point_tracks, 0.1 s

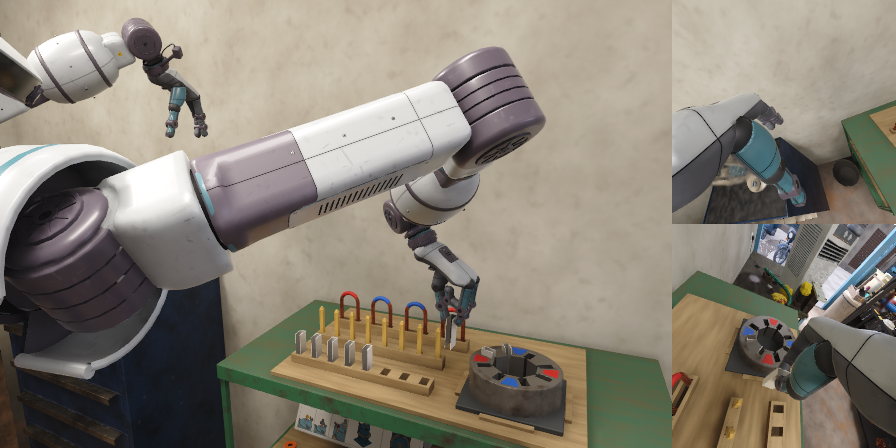R 256 201 985, 1 95 30, 71 20 -67, 1, tips 21 41 153, 24 72 155, 9 54 81. L -412 -257 1239, 3 98 21, -30 20 -93, 119, tips 21 14 152, 30 -130 154, 6 -130 154. Base. Camera 582, -3 -98 -20
0: (455.3, 264.1, 0.949)
1: (447.2, 313.1, 0.992)
2: (455.8, 316.4, 0.978)
3: (0.021, 0.041, 0.153)
4: (0.024, 0.072, 0.155)
5: (0.009, 0.054, 0.081)
10: (181.6, 84.8, 1.214)
11: (169.6, 130.4, 1.174)
12: (200.4, 129.8, 1.304)
13: (0.021, 0.014, 0.152)
14: (0.030, -0.130, 0.154)
15: (0.006, -0.130, 0.154)
base: (0.000, 0.000, 0.000)

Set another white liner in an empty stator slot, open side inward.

0: (485.8, 261.1, 0.932)
1: (476.0, 309.6, 0.981)
2: (484.3, 313.3, 0.967)
3: (0.022, 0.050, 0.151)
4: (0.025, 0.063, 0.152)
5: (0.009, 0.054, 0.080)
10: (180.9, 84.9, 1.214)
11: (168.9, 130.4, 1.174)
12: (199.8, 129.9, 1.303)
